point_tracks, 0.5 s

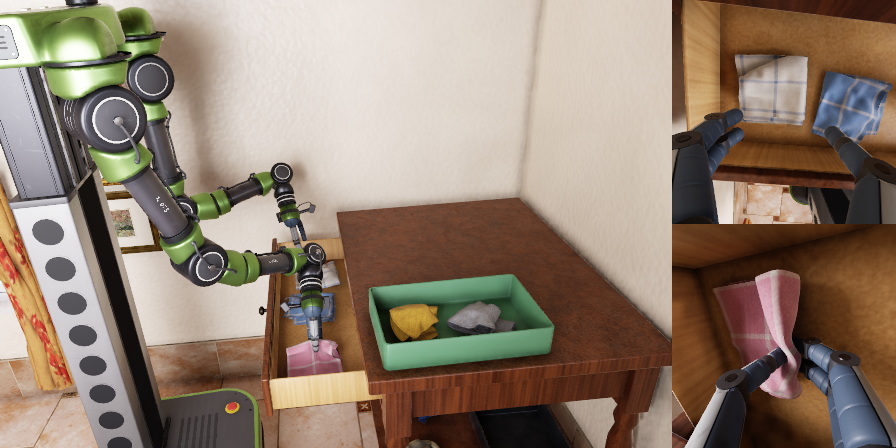R -54 326 1352, 8 99 11, -6 -11 99, 0, tips 0 -2 145, 12 11 147, -12 11 146. L -116 70 1663, 26 86 43, 8 43 -90, 90, tips 0 54 146, 12 -53 147, -12 -52 147. Base. Camera 1542, -5 -90 -43
0: (311.2, 301.3, 1.338)
1: (314.9, 346.3, 1.342)
2: (314.8, 343.7, 1.362)
3: (0.000, -0.002, 0.145)
4: (0.012, 0.011, 0.147)
5: (-0.012, 0.011, 0.146)
10: (288.9, 212.7, 1.610)
11: (300.1, 252.4, 1.613)
12: (299.6, 236.8, 1.712)
13: (0.000, 0.054, 0.146)
14: (0.012, -0.053, 0.147)
15: (-0.012, -0.052, 0.147)
base: (0.000, 0.000, 0.000)

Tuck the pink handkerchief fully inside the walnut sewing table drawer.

0: (311.2, 299.1, 1.375)
1: (314.9, 343.3, 1.374)
2: (314.8, 341.1, 1.394)
3: (0.000, 0.005, 0.141)
4: (0.012, 0.004, 0.144)
5: (-0.012, 0.005, 0.144)
10: (288.9, 212.7, 1.611)
11: (300.1, 252.4, 1.613)
12: (299.6, 236.8, 1.712)
14: (0.012, -0.052, 0.147)
15: (-0.012, -0.053, 0.147)
